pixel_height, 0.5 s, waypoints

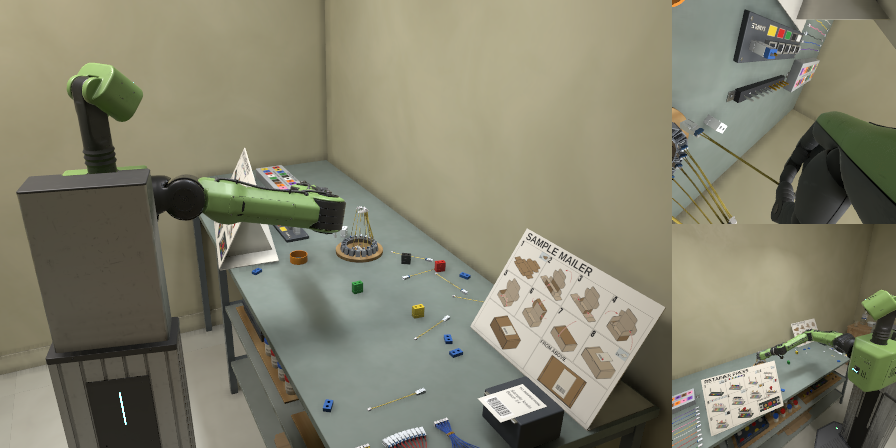R -7 729 1827, 83 26 49, -54 17 83, 0, tips 17 39 107, 19 52 108, 6 44 70, -10 40 63. Base. Camera 913, 0 41 91, 100 1 0

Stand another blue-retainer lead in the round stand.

R341197179510465510501t500503500i500499499m500500500r500500500 B500500500
